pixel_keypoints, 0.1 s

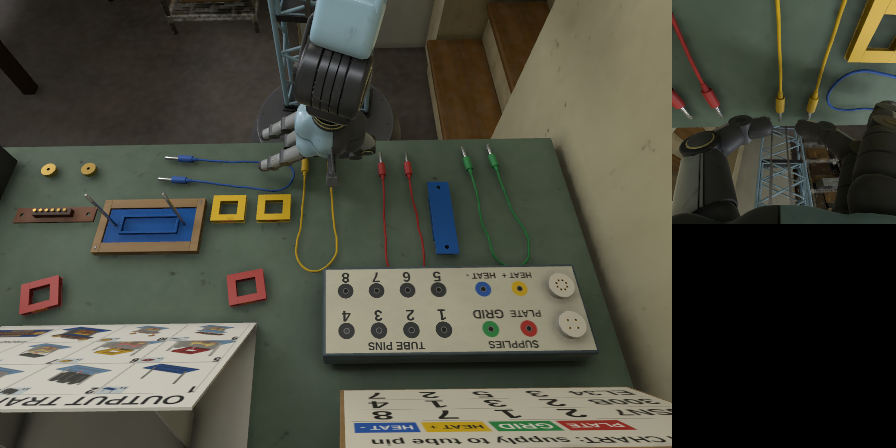R -14 -134 792, -4 17 99, -100 -3 -4, 28, tips 0 -27 158, 30 119 162, 0 24 160, -30 119 162. Camera 678, -2 -48 -88

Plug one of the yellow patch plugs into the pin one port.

R496387551502410545481408544t500501499i500503497m500500500r500503497
